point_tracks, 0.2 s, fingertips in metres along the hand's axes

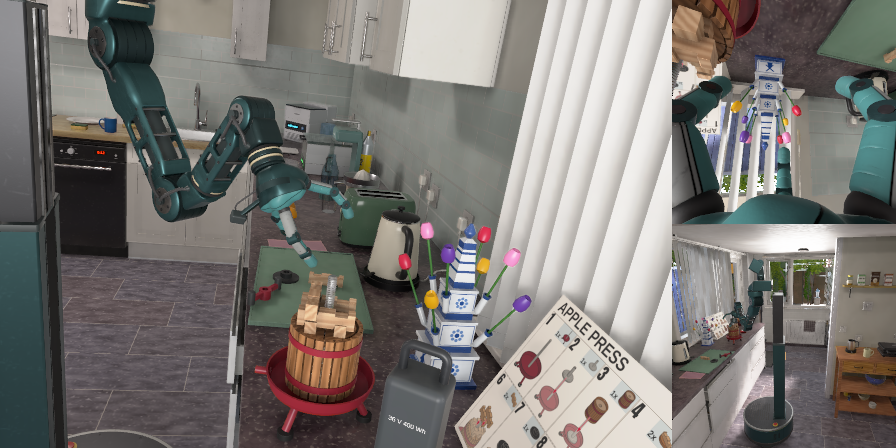R -36 21 984, 52 73 45, 11 -58 81, 123, tips 0 -70 152, 60 35 152, -60 35 152. Base. Camera 1452, 12 -95 -30
0: (278.6, 184.5, 0.930)
1: (309.6, 259.1, 0.926)
2: (320.8, 212.5, 1.042)
3 thumb: (0.000, -0.070, 0.152)
4 index: (0.060, 0.035, 0.152)
5 middle: (-0.060, 0.035, 0.152)
base: (0.000, 0.000, 0.000)

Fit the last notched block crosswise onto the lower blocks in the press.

0: (285.5, 188.8, 0.978)
1: (318.8, 257.8, 0.984)
2: (318.4, 212.4, 1.100)
3 thumb: (0.000, -0.071, 0.152)
4 index: (0.061, 0.035, 0.152)
